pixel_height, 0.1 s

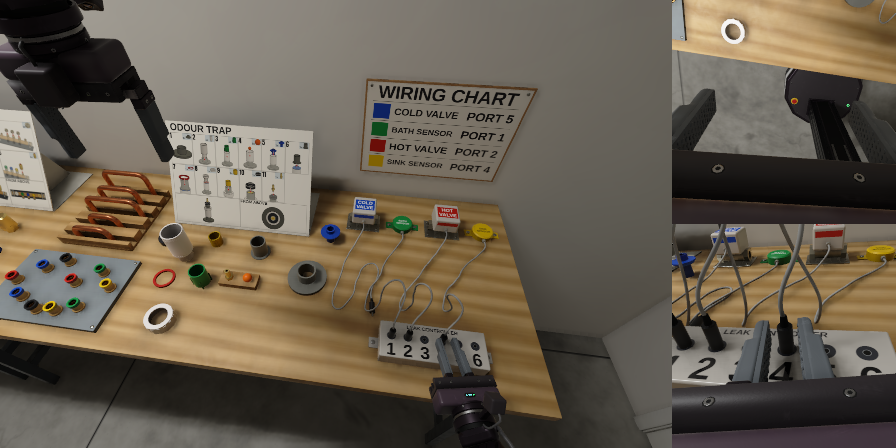R 230 644 240, -4 16 99, 100 0 4, 21. L -278 230 336, 0 100 0, 100 0 -7, 110. Base. Camera 716, 0 74 67, 100 0 0

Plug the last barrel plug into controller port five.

R454344111491501500500 L117147486 B500500500
